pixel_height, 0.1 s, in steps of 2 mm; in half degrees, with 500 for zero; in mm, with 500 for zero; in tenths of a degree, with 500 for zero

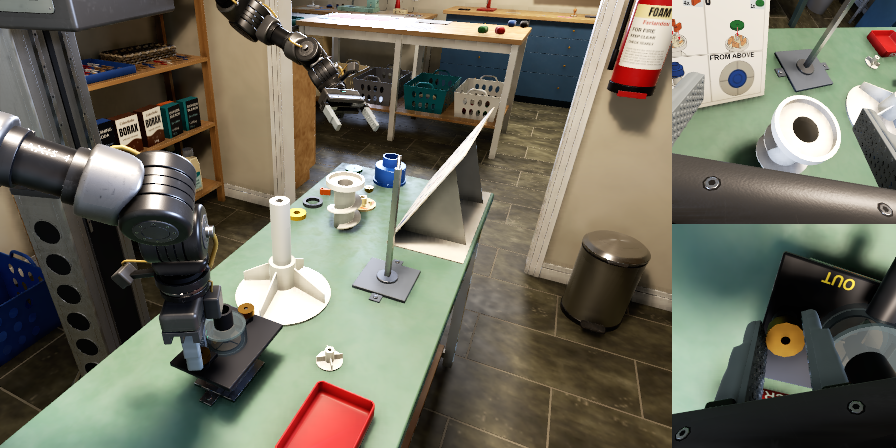R -194 509 483, 0 100 0, -9 0 100, 27. L 62 371 1140, 42 41 -81, -84 -17 -52, 110. Base. Camera 1356, 1 51 86, 100 -2 0

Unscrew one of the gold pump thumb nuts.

R196352423500466500487 L355124492 B500500500
